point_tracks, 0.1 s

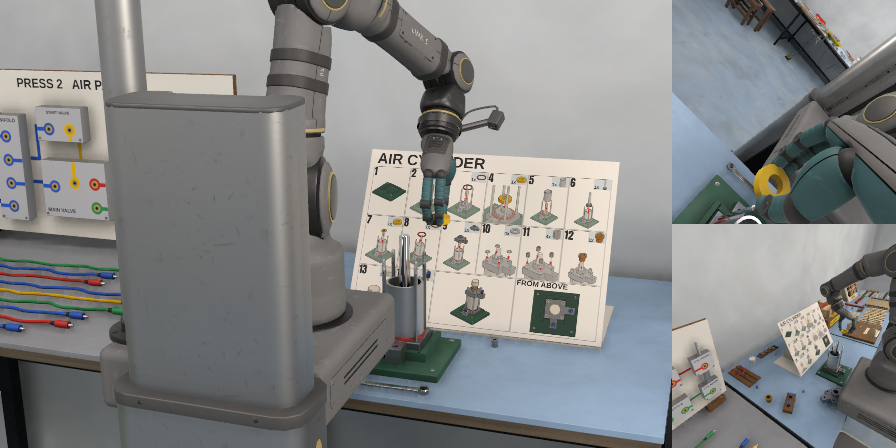R 149 -14 1426, 3 96 27, -34 27 -90, 28, tips 12 17 104, 18 57 106, 4 58 105. Base. Camera 1414, -2 -96 -27
0: (438.0, 131.8, 1.394)
1: (442.0, 209.3, 1.448)
2: (434.0, 217.7, 1.405)
3: (0.012, 0.017, 0.104)
4: (0.018, 0.057, 0.106)
5: (0.004, 0.058, 0.105)
base: (0.000, 0.000, 0.000)

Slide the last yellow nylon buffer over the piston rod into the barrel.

0: (407.3, 137.4, 1.423)
1: (411.0, 214.4, 1.471)
2: (405.2, 220.2, 1.441)
3: (0.014, 0.031, 0.101)
4: (0.017, 0.048, 0.104)
5: (0.004, 0.054, 0.104)
